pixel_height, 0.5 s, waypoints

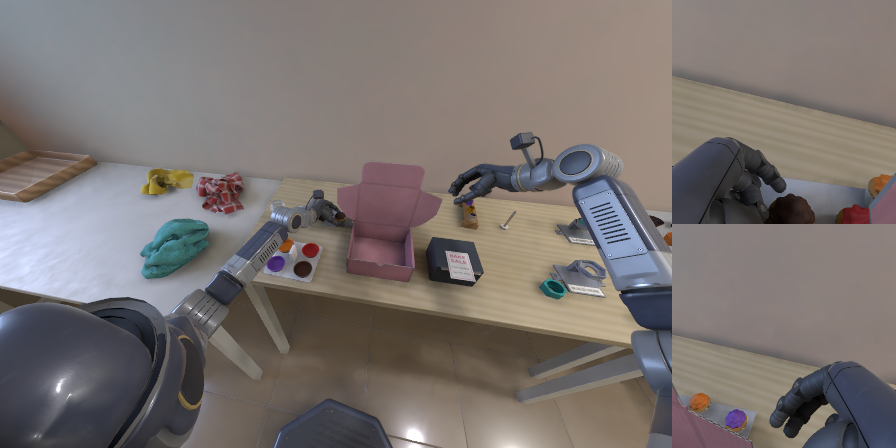R 321 362 476, -56 82 10, 18 0 98, 26, tips 15 26 124, 23 67 125, 6 67 125, -10 40 66, -21 39 59. L 11 547 590, 76 64 13, 17 0 -99, 39, tips 15 -10 125, 15 -84 125, 6 -44 74, -10 -40 66, -22 -39 59. Base. Camera 577, 0 70 71, 100 0 0

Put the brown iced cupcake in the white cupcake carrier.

R456194215500500500501t500500500i500500500m500499500r500500500l501500501 L338216031500499501470t500490499i500512499m500500500r500500500l500500499 B500500500
